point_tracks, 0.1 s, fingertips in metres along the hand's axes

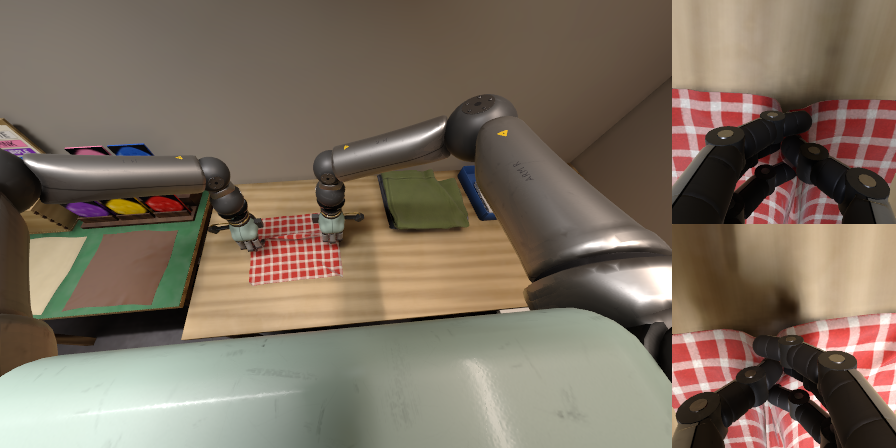R -13 43 763, 0 54 84, 8 84 -54, 0, tips 0 -10 144, 23 -12 140, 0 6 149, -23 -9 142. L -269 64 750, 0 54 84, -12 -84 53, 0, tips 0 7 142, 23 10 140, 0 -9 147, -23 6 143. Base. Head -5 58. Camera 1478, 0 -53 -85
0: (330.4, 215.6, 0.662)
1: (330.9, 233.2, 0.768)
2: (331.3, 238.3, 0.757)
3 thumb: (0.000, -0.010, 0.144)
4 index: (0.023, -0.012, 0.140)
5 middle: (0.000, 0.006, 0.149)
6 ring: (-0.023, -0.009, 0.142)
10: (242.2, 222.9, 0.648)
11: (254.8, 239.6, 0.755)
12: (254.4, 244.8, 0.744)
13 thumb: (0.000, 0.007, 0.142)
14 index: (0.023, 0.010, 0.140)
15 middle: (0.000, -0.009, 0.147)
16 ring: (-0.023, 0.006, 0.143)
base: (0.000, 0.000, 0.000)
head: (-0.086, 1.014)

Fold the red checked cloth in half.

0: (330.0, 213.3, 0.650)
1: (330.9, 230.9, 0.757)
2: (331.4, 236.1, 0.747)
3 thumb: (0.000, 0.012, 0.130)
4 index: (0.023, -0.013, 0.140)
5 middle: (0.000, -0.015, 0.139)
6 ring: (-0.023, -0.014, 0.140)
10: (240.1, 220.3, 0.637)
11: (253.0, 237.3, 0.744)
12: (252.5, 242.7, 0.733)
13 thumb: (0.000, -0.012, 0.131)
14 index: (0.023, 0.011, 0.140)
15 middle: (0.000, 0.007, 0.140)
16 ring: (-0.023, 0.012, 0.140)
